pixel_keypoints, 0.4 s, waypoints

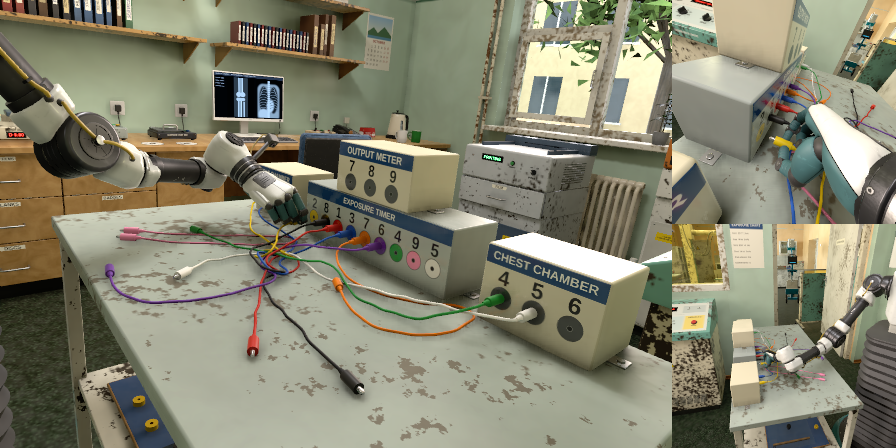R -80 4 985, 41 84 36, 62 4 -79, 0, tips 17 36 105, 18 58 108, 7 45 62, -10 42 56, -22 42 51. Base. Camera 1109, 8 -96 -27

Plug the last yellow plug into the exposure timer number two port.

R436428500460501498463502503t505523484i506477483m500500500r500500500l500500500 B500500500
